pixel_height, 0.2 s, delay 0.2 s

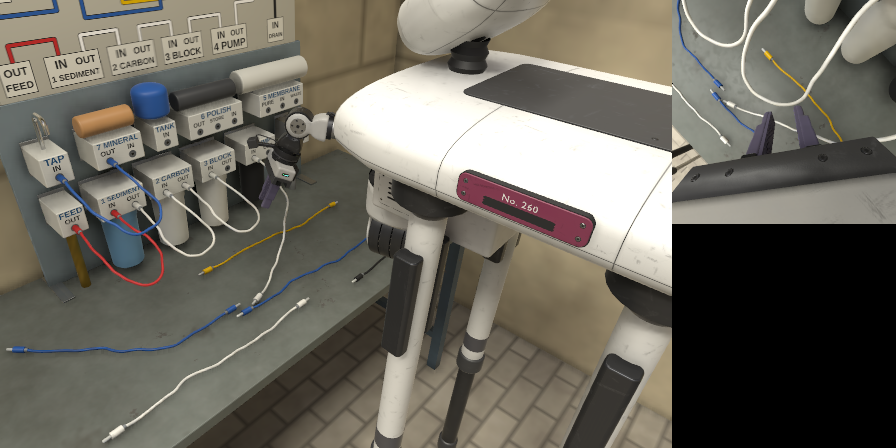R -161 664 1112, -40 91 -9, -28 -2 96, 28. Base. Camera 855, 2 55 83, 100 -3 0

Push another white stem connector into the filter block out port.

R260238140499433501500 B500500500
